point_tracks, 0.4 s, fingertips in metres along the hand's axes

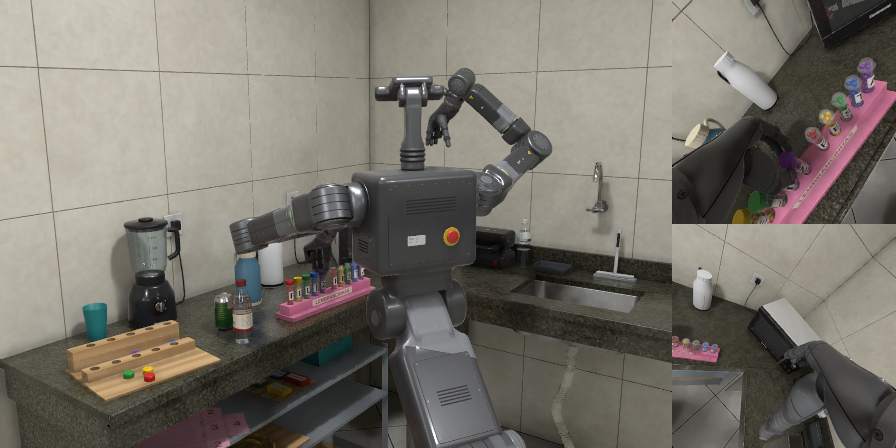R 341 -270 2066, 2 98 19, -40 -17 90, 96, tips 15 -12 123, 21 106 124, 4 106 125, -13 107 122, -28 104 102. L -48 157 2080, 2 98 19, 49 16 -86, 23, tips 15 -27 124, 24 -65 125, 6 -65 125, -10 -43 56, -22 -42 51. Base. Camera 681, -1 -98 -19
0: (438.0, 105.2, 2.043)
1: (447.2, 142.8, 2.014)
2: (428.2, 141.0, 2.118)
3 thumb: (0.015, -0.012, 0.123)
4 index: (0.021, 0.106, 0.124)
5 middle: (0.004, 0.106, 0.125)
6 ring: (-0.013, 0.107, 0.122)
7 little: (-0.028, 0.104, 0.102)
10: (319.9, 234.8, 2.057)
11: (323.6, 271.3, 2.061)
12: (317.7, 268.4, 2.098)
13 thumb: (0.015, -0.027, 0.124)
14 index: (0.024, -0.065, 0.125)
15 middle: (0.006, -0.065, 0.125)
16 ring: (-0.010, -0.043, 0.056)
17 little: (-0.022, -0.042, 0.051)
base: (0.000, 0.000, 0.000)

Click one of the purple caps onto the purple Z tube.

0: (437.9, 105.2, 2.044)
1: (447.1, 142.9, 2.014)
2: (428.1, 141.1, 2.119)
10: (319.8, 232.4, 2.054)
11: (324.1, 269.3, 2.055)
12: (316.6, 265.5, 2.101)
13 thumb: (0.015, -0.022, 0.124)
14 index: (0.024, -0.071, 0.125)
15 middle: (0.006, -0.071, 0.125)
16 ring: (-0.010, -0.041, 0.060)
17 little: (-0.022, -0.040, 0.054)
